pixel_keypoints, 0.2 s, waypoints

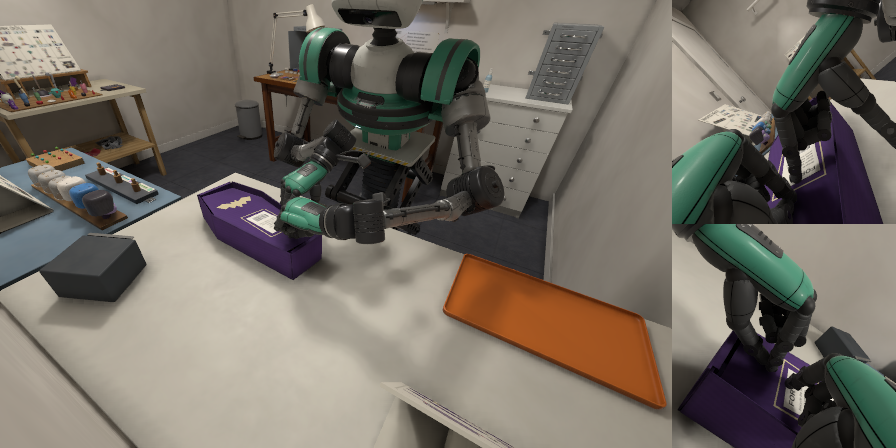R -90 -11 727, -20 88 43, -68 19 -71, 70, tips 15 -12 123, 18 101 125, 6 44 74, -10 41 66, -21 39 59. L -98 19 663, -46 54 71, 69 72 -10, 0, tips 12 -45 120, 17 -54 126, 7 -44 74, -10 -40 66, -21 -39 60. Base. Camera 1272, 3 -81 -59

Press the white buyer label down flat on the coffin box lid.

R466425489471491489444502495t500500501i501504498m500500500r500500499l500500499 L477466503458518503452509503t503504502i501512496m500500498r500499498l500499498 B500500500
